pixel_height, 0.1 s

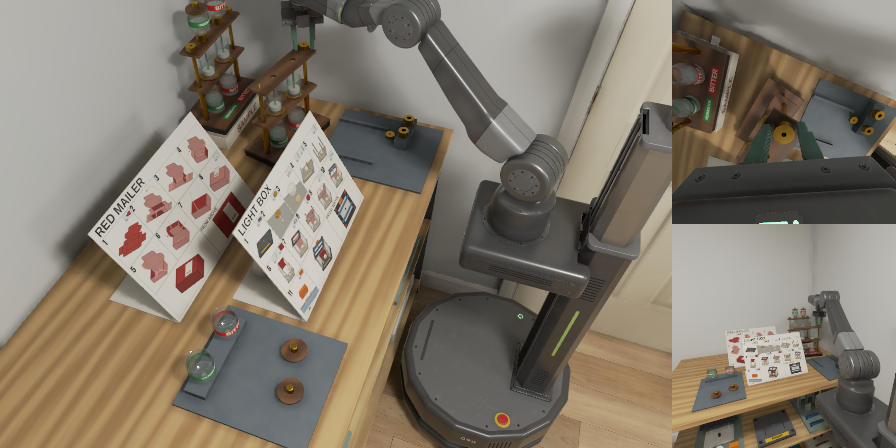R -93 891 1424, 0 100 0, 99 0 10, 35. Base. Camera 1165, 0 76 65, 100 0 0

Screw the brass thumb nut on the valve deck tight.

R303044274500456500485
